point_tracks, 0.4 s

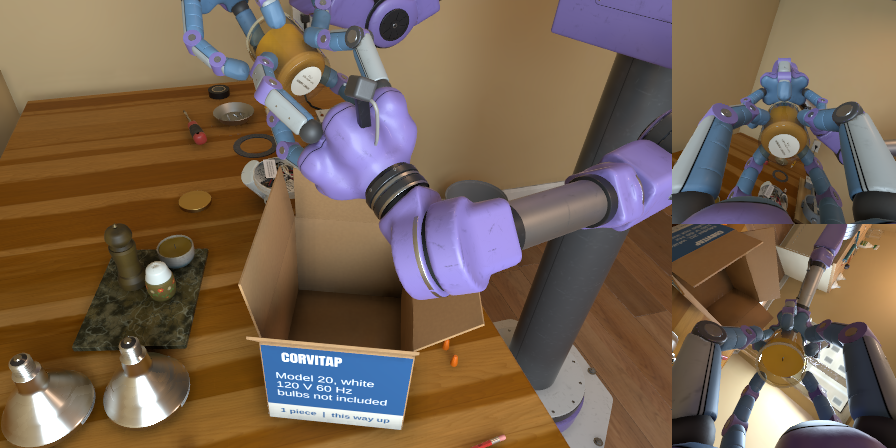R -69 -212 597, 54 82 -21, 1 -25 -97, 87, tips 0 -54 179, 53 0 179, 0 53 179, -53 0 179. L -43 -175 580, -53 -74 41, 51 -66 -54, 61, tips 0 39 177, 39 -1 177, 1 -42 178, -42 -1 178. Camera 678, 1 -77 -64
0: (226.5, -30.1, 0.623)
1: (281.1, 67.4, 0.649)
2: (271.4, 13.0, 0.546)
3: (0.000, -0.054, 0.179)
4: (0.053, 0.000, 0.179)
5: (0.000, 0.053, 0.179)
6: (-0.053, 0.000, 0.179)
10: (354.5, 140.7, 0.531)
11: (314.9, 38.9, 0.558)
12: (281.1, 97.9, 0.602)
13: (0.000, 0.039, 0.177)
14: (0.039, -0.001, 0.177)
15: (0.001, -0.042, 0.178)
16: (-0.042, -0.001, 0.178)

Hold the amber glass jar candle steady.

0: (218.6, -39.7, 0.632)
1: (272.8, 56.8, 0.658)
2: (261.7, 1.5, 0.555)
3: (0.000, -0.053, 0.179)
10: (354.7, 139.8, 0.530)
11: (311.8, 43.6, 0.561)
12: (284.1, 91.8, 0.597)
13: (0.000, 0.004, 0.158)
14: (-0.008, 0.000, 0.147)
15: (0.000, 0.008, 0.147)
16: (0.007, 0.000, 0.147)
